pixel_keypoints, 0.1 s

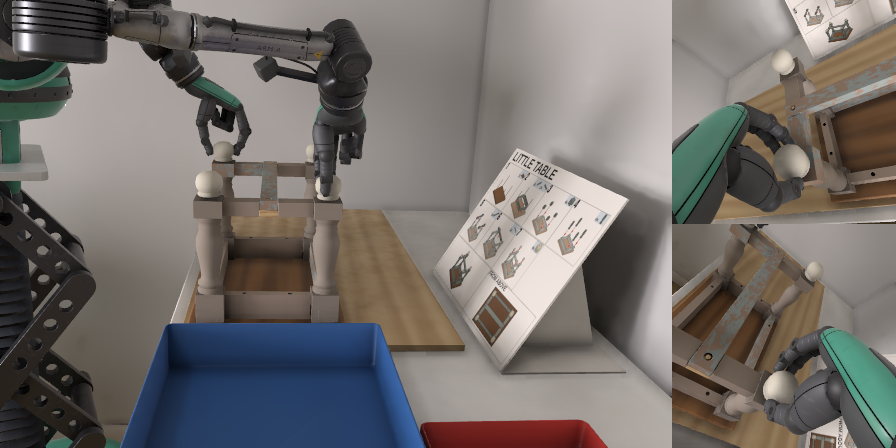R -15 -61 974, -4 96 28, -4 -28 96, 31, tips 17 24 124, 24 68 125, 7 72 126, -10 41 57, -21 41 52. L -214 -144 1237, -3 96 27, -93 7 -37, 32, tips 16 -22 124, 24 -71 126, 6 -69 125, -9 -41 57, -21 -41 52. Base. Camera 459, 4 -96 -27

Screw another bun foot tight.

R493315500491441507490432493t499507499i500497499m500496499r499501500l500500500 L386288500377385503398385498t499493499i500505499m500502499r500499500l500500500
